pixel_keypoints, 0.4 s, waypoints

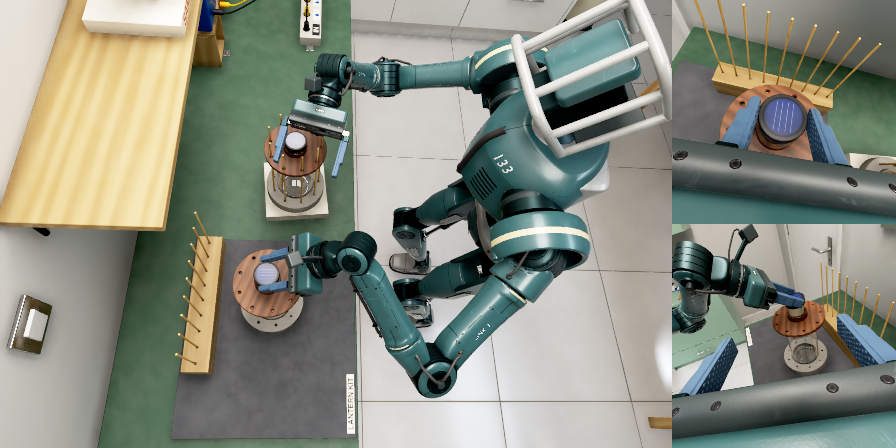R -60 -121 879, -26 96 -13, -97 -26 2, 110. L -138 99 871, -84 23 49, -2 -92 39, 50. Base. Camera 1972, 9 -39 -92

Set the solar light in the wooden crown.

R485327500 L478562529432556524431599530 B500500500
